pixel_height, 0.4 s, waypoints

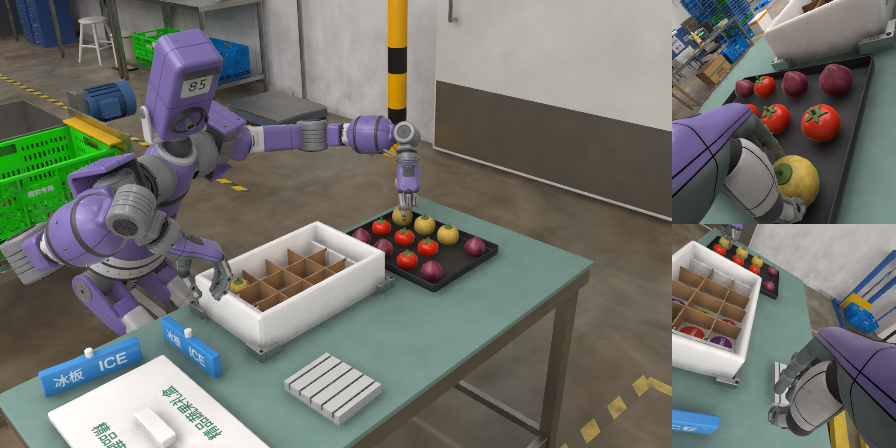R -267 673 1055, 0 100 0, 91 0 42, 14, tips 15 32 124, 21 62 125, 4 62 125, -13 62 122. L 161 863 1738, -3 100 -2, 0 2 100, 28, tips 15 -16 124, 15 -75 125, 6 -43 71, -10 -41 63. Base. Camera 905, -2 46 89, 100 4 0

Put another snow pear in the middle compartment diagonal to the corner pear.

R205289232500499499501t500500500i500501500m500500500r500500500 L402208051500500500485t501487499i501512498m500500495r500499495 B500500500
